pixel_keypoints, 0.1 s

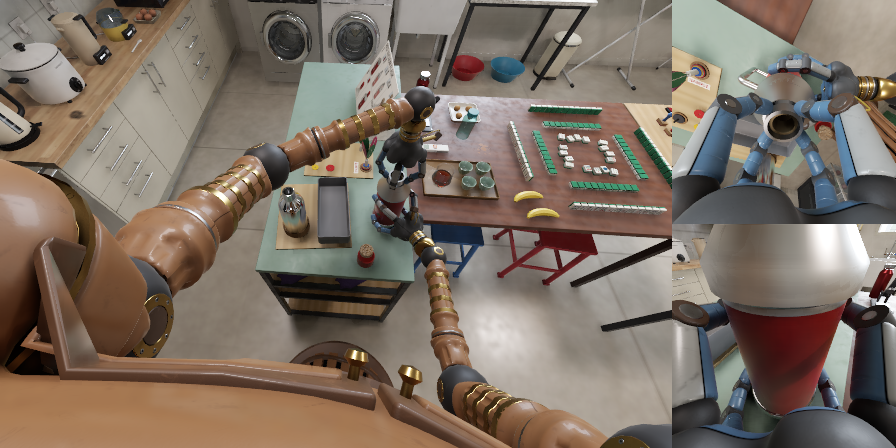R 207 -82 1082, -42 -69 58, 69 17 71, 145, tips 0 -84 179, 78 4 179, 5 81 179, -80 -4 179. L 209 -161 939, 0 51 86, 92 34 -19, 48, tips 0 33 178, 35 1 178, 0 -35 179, -34 1 179. Base. Head 16 59. Camera 981, 0 -51 -86

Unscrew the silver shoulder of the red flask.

R568500500540461504561474495t502516501i474481497m480473497r526519497 L567389500570432499548423500t500502500i501500500m500499500r499500500 B500500500
